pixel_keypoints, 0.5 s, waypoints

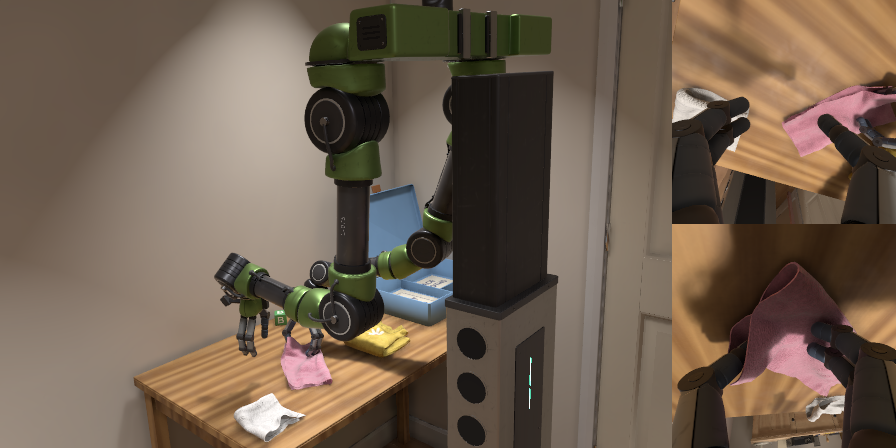R -102 368 1732, -5 99 -10, 87 0 -49, 47, tips 0 -31 145, 12 35 146, -12 31 147. L -203 303 1523, 5 94 33, 32 -33 89, 70, tips 0 44 146, 12 -43 147, -12 -43 147. Base. Camera 782, -5 -97 -24

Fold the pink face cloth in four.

R463624503447683507474687500t500480500i500510500m500514500 L416611500429660502412688498t500500500i500500500m500500500 B500500500
